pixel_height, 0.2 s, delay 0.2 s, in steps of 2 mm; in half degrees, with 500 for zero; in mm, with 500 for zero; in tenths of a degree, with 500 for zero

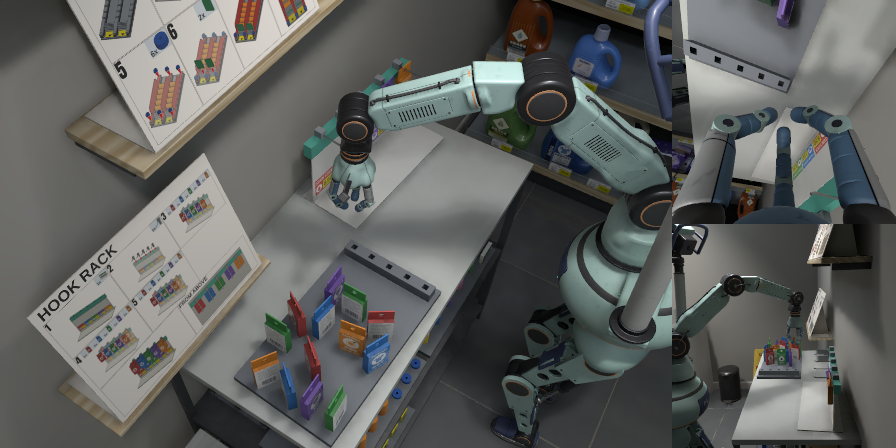R 35 1127 943, -1 100 0, -71 0 70, 18, tips 0 -17 147, 15 9 147, -15 8 146. Base. Camera 2184, 0 79 62, 100 0 0

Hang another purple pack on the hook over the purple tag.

R340244514501479499501t500501500i500500500m500500500 B500500500
